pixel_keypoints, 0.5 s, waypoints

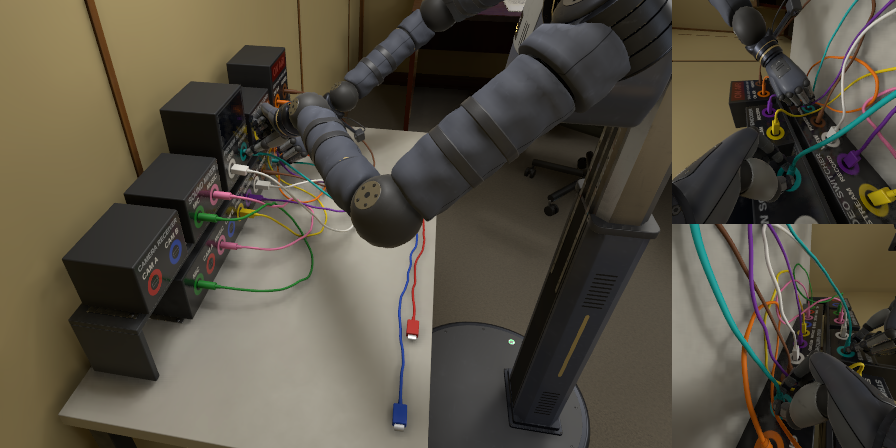R -136 -160 1223, -75 43 51, -18 60 -78, 0, tips 14 36 124, 16 55 125, 6 44 71, -10 40 64, -21 39 57. L -177 -159 1028, -77 46 44, -9 61 -79, 0, tips 13 -37 125, 17 -55 126, 7 -45 63, -10 -43 56, -22 -42 51. Base. Camera 673, 0 -79 -61

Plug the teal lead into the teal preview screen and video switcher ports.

R477364512443401504441406502t504531486i506471484m500500495r500500495l500501496 L454342502412393499414384504t501482494i502515494m500500501r500500500l500500500 B500500500
